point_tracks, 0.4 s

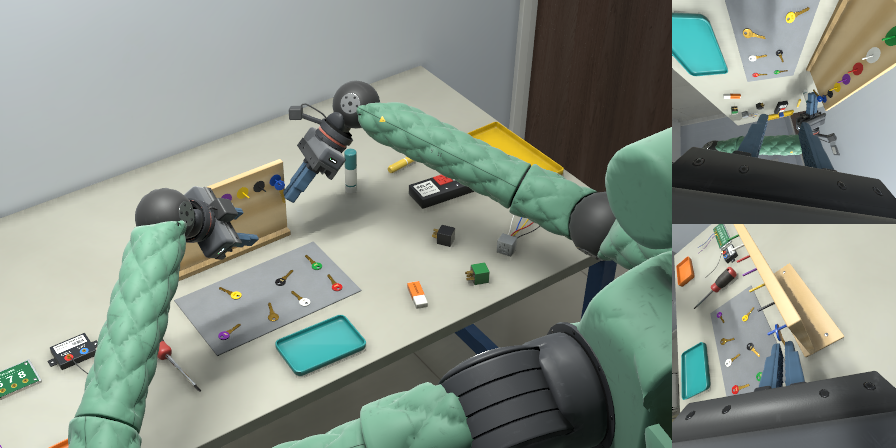R -84 -58 2112, -58 78 22, -29 -45 84, 6. L -156 5 1863, 49 7 87, -49 -80 34, 44. Camera 2188, -2 -78 -63
0: (327.5, 141.7, 2.086)
1: (292.1, 195.4, 2.101)
2: (288.6, 189.6, 2.123)
10: (198.6, 220.6, 1.758)
11: (232.4, 210.4, 1.874)
12: (250.2, 241.3, 1.852)

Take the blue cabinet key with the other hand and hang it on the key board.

0: (349.2, 133.2, 2.071)
1: (316.0, 191.3, 2.072)
2: (307.2, 177.9, 2.122)
10: (198.6, 220.6, 1.758)
11: (232.5, 210.4, 1.874)
12: (250.3, 241.3, 1.852)
